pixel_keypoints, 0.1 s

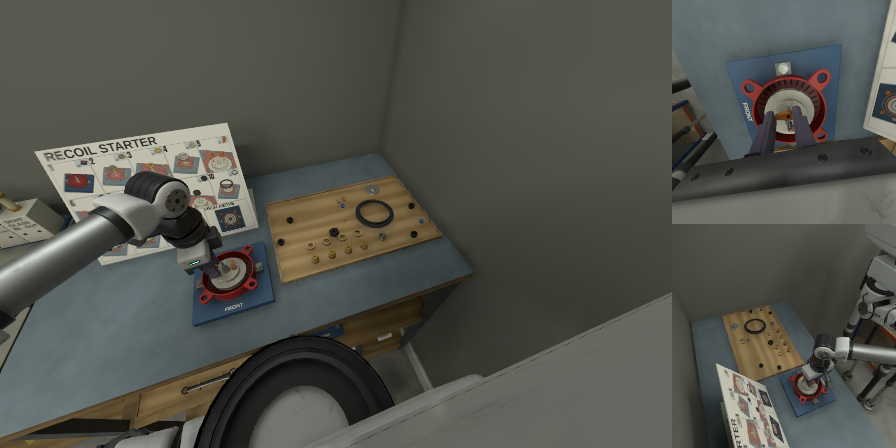R -279 99 543, -1 64 76, -41 -70 59, 24. Base. Camera 570, 0 -65 -76

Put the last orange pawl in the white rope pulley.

R355518506379573512378556499 B500500500
